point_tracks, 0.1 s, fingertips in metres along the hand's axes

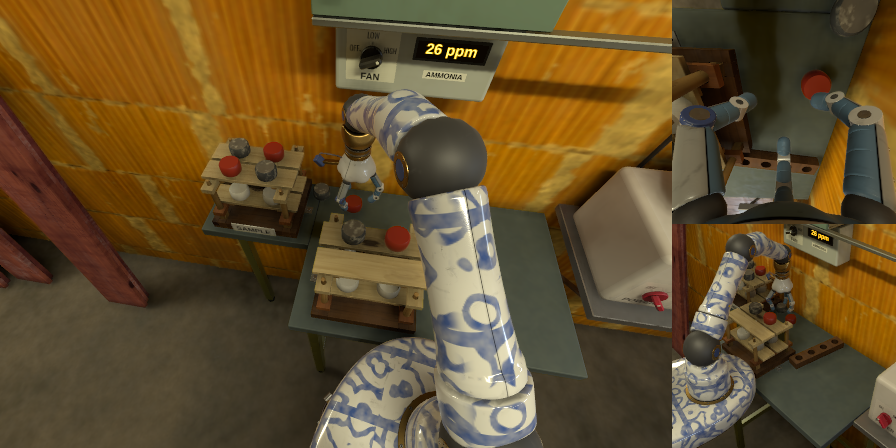R 49 -73 829, 0 59 81, 62 -64 46, 69, tips 0 -43 146, 37 21 146, -37 21 146. Base. Head 18 55. Camera 1556, 0 -57 -82
0: (356.0, 161.5, 0.732)
1: (343.5, 205.8, 0.809)
2: (363.3, 185.6, 0.850)
3 thumb: (0.000, -0.043, 0.146)
4 index: (0.037, 0.021, 0.146)
5 middle: (-0.037, 0.021, 0.146)
base: (0.000, 0.000, 0.000)
head: (0.308, 0.960)

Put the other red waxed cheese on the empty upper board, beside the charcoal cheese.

0: (355.7, 166.3, 0.786)
1: (344.8, 207.6, 0.863)
2: (361.5, 187.3, 0.906)
